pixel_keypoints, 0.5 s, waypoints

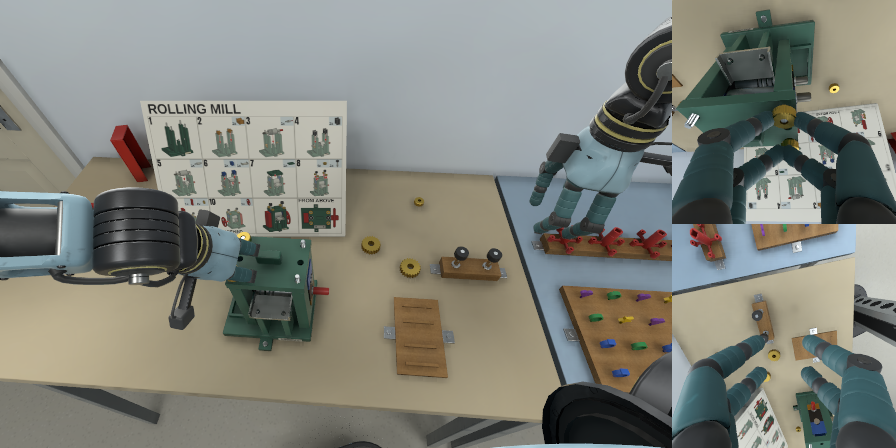R 307 -14 468, -1 62 79, -24 76 -60, 36, tips 19 -26 131, 19 26 131, -19 26 131, -19 -26 131. L -157 57 510, 9 22 97, -98 -15 12, 16, tips 18 16 130, 19 -16 131, -19 -5 127, -19 4 126. Base. Camera 1487, 0 -62 -78

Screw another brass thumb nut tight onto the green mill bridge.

R771382501712460504718508498t500500500i500500500m500500500r500500500 L342514534402553497406568483t500468479i500548459m500536468r500464468 B501500500
